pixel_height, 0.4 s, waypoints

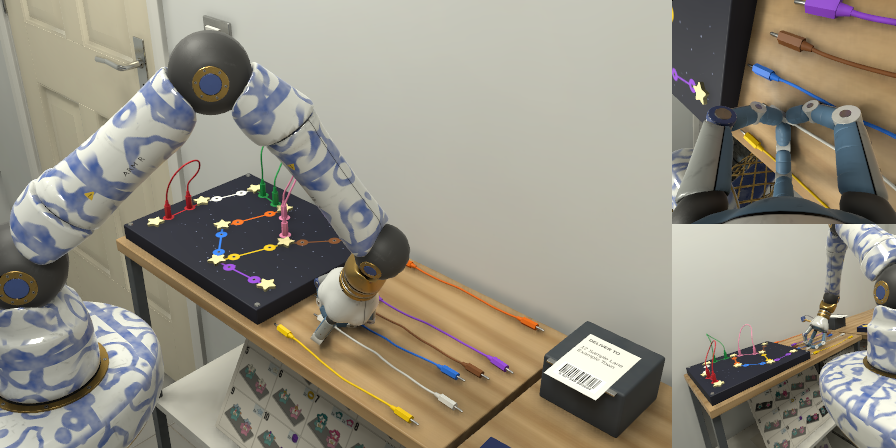R -27 781 1056, -30 82 49, 43 58 -69, 7, tips 0 -11 133, 11 5 134, -11 5 133. Base. Camera 788, -1 50 87, 100 2 0

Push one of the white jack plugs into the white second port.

R328311026500500500493t500507494i488494490m511495491 B500500500
